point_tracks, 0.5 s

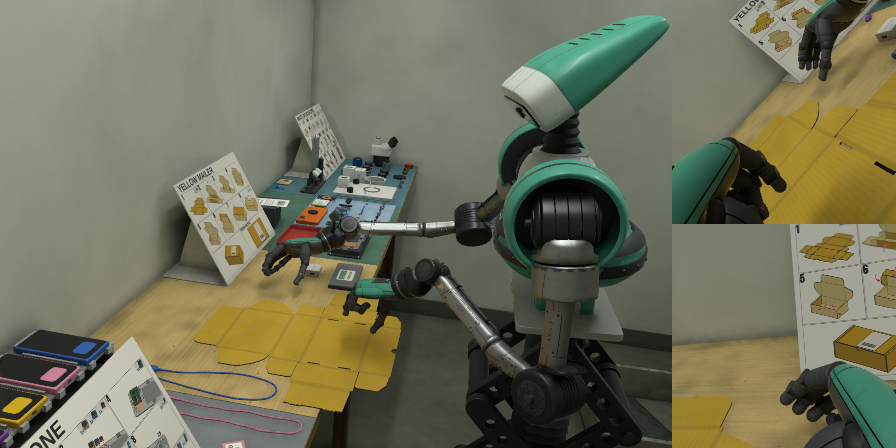R -141 131 1644, -41 82 -40, -90 -31 29, 76, tips 15 1 124, 21 93 126, 4 92 125, -12 92 122, -27 91 108. L 54 214 1420, -34 85 39, 82 48 -33, 38, tips 15 -10 124, 15 -83 126, 6 -43 74, -10 -40 66, -21 -39 59. Base. Camera 1540, 6 -94 -33
0: (300.8, 235.4, 1.692)
1: (297.0, 279.6, 1.630)
2: (264.6, 267.2, 1.658)
3: (0.015, 0.001, 0.124)
4: (0.021, 0.093, 0.126)
5: (0.004, 0.092, 0.125)
6: (-0.012, 0.092, 0.122)
7: (-0.027, 0.091, 0.108)
10: (378.8, 274.3, 1.372)
11: (370.0, 325.1, 1.410)
12: (348.5, 311.5, 1.429)
13: (0.015, -0.010, 0.124)
14: (0.015, -0.083, 0.126)
15: (0.006, -0.043, 0.074)
16: (-0.010, -0.040, 0.066)
17: (-0.021, -0.039, 0.059)
base: (0.000, 0.000, 0.000)

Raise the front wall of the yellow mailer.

0: (299.7, 238.6, 1.698)
1: (294.7, 281.9, 1.631)
2: (262.5, 268.8, 1.660)
6: (-0.012, 0.093, 0.122)
7: (-0.028, 0.094, 0.107)
10: (390.6, 278.0, 1.385)
11: (383.7, 327.6, 1.426)
12: (361.3, 315.2, 1.442)
14: (0.015, -0.084, 0.126)
17: (-0.021, -0.039, 0.060)
